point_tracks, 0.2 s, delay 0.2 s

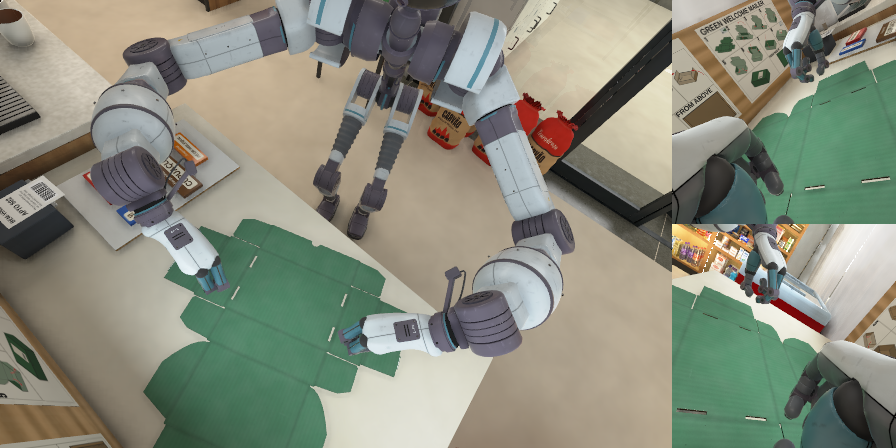R -264 112 689, -3 62 79, 67 59 -44, 12, tips 24 35 133, 26 81 135, 8 54 93. L 56 241 669, -35 50 80, 93 7 36, 12, tips 24 -35 133, 26 -81 135, 9 -54 93. Base. Camera 740, 16 -50 -85
0: (192.0, 244.2, 0.594)
1: (206.3, 271.2, 0.696)
2: (214.0, 281.2, 0.682)
3: (0.024, 0.035, 0.133)
4: (0.026, 0.081, 0.135)
5: (0.008, 0.054, 0.093)
10: (390.6, 326.4, 0.574)
11: (369.2, 340.1, 0.675)
12: (355.2, 341.0, 0.663)
13: (0.024, -0.035, 0.133)
14: (0.026, -0.081, 0.135)
15: (0.009, -0.054, 0.093)
base: (0.000, 0.000, 0.000)

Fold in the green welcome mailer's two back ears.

0: (185.7, 250.5, 0.594)
1: (201.0, 276.7, 0.695)
2: (208.5, 286.8, 0.681)
3: (0.024, 0.036, 0.133)
4: (0.026, 0.082, 0.135)
5: (0.008, 0.054, 0.094)
10: (389.1, 335.3, 0.573)
11: (368.0, 347.8, 0.674)
12: (353.9, 349.0, 0.662)
14: (0.026, -0.082, 0.135)
